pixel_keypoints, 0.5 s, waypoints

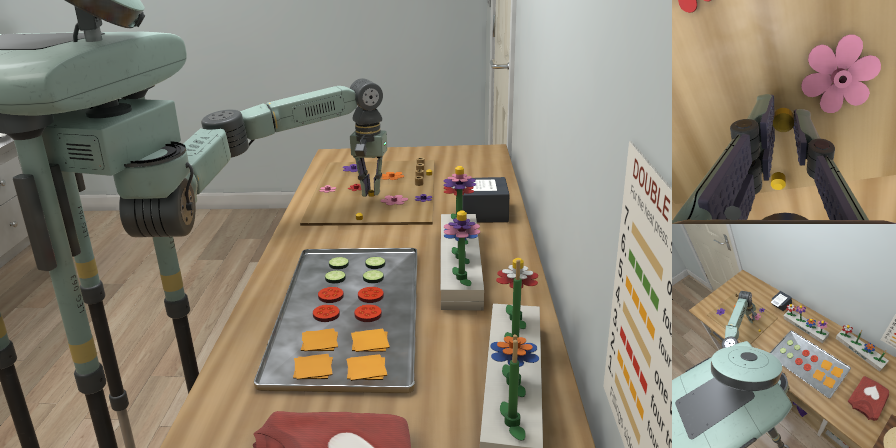R 92 -95 1762, 8 91 41, 95 6 -32, 16. Base. Camera 1479, -7 -91 -40

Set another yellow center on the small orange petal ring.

R538392379535466382547467382 B500500500
